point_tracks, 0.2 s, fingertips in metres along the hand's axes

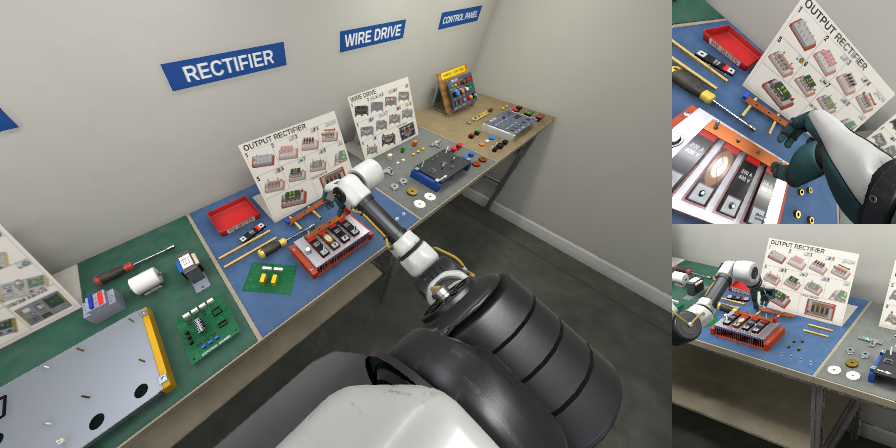R -5 -50 814, -2 65 76, -64 -59 49, 31, tips 15 24 124, 24 70 125, 6 69 125, -10 40 66, -22 39 60. Base. Head -39 48. Camera 698, 0 -67 -75
0: (334.1, 180.1, 0.723)
1: (338.5, 212.4, 0.802)
2: (328.8, 203.9, 0.826)
3 thumb: (0.015, 0.024, 0.124)
4 index: (0.024, 0.070, 0.125)
5 middle: (0.006, 0.069, 0.125)
6 ring: (-0.010, 0.040, 0.066)
7 little: (-0.022, 0.039, 0.060)
base: (0.000, 0.000, 0.000)
head: (-0.685, 0.838)

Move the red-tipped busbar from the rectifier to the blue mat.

0: (334.1, 180.8, 0.725)
1: (338.5, 213.0, 0.804)
2: (328.8, 204.4, 0.829)
3 thumb: (0.015, 0.023, 0.124)
5 middle: (0.006, 0.070, 0.125)
7 little: (-0.021, 0.039, 0.059)
